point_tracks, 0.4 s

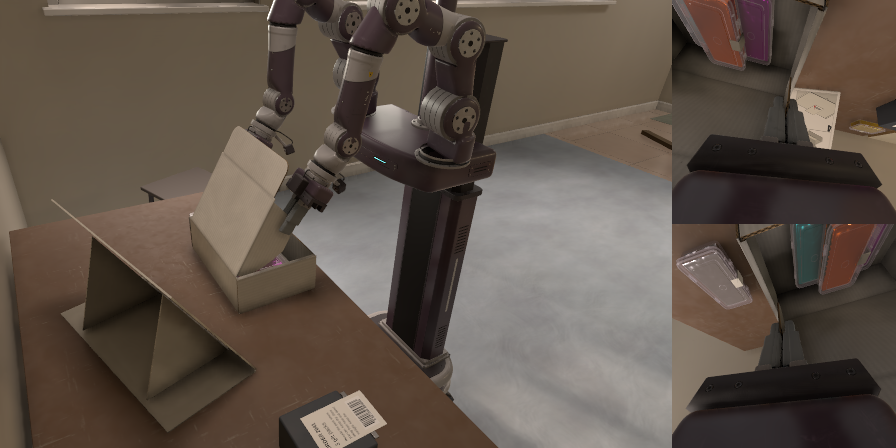R -257 -119 1253, -50 86 8, 52 37 -77, 7. L -111 5 1057, -56 81 17, 54 51 -67, 7. Base. Camera 725, 5 -86 -50
0: (257.9, 136.0, 1.243)
1: (233.5, 175.5, 1.263)
2: (237.2, 178.5, 1.242)
10: (314.5, 179.8, 1.036)
11: (287.0, 228.6, 1.048)
12: (281.1, 222.2, 1.066)
base: (0.000, 0.000, 0.000)

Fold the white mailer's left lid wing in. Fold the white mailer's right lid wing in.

0: (276.4, 160.2, 1.309)
1: (243.5, 190.7, 1.297)
2: (246.7, 193.0, 1.282)
10: (335.1, 206.7, 1.098)
11: (296.4, 243.8, 1.087)
12: (292.5, 238.7, 1.101)
